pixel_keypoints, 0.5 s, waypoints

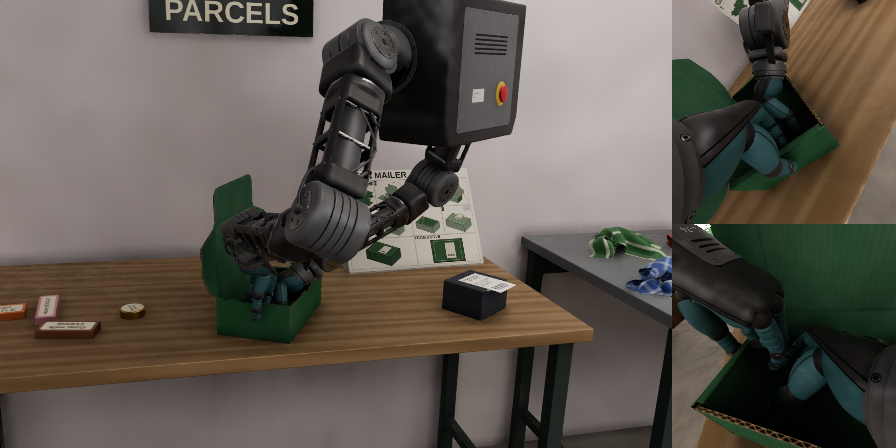R -164 221 1443, -18 88 -44, -97 -8 23, 23, tips 15 20 125, 15 73 126, 6 44 74, -10 40 66. L -161 188 1406, -12 97 20, -23 17 -96, 15, tips 15 -25 125, 15 -67 126, 6 -44 74, -10 -40 66. Base. Camera 597, 3 -97 -25

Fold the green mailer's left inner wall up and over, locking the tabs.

R437574500435650499415646501t505499500i500499500m500500500r500500500 L430549500423632505426628495t500482495i500500500m500500500r500500500
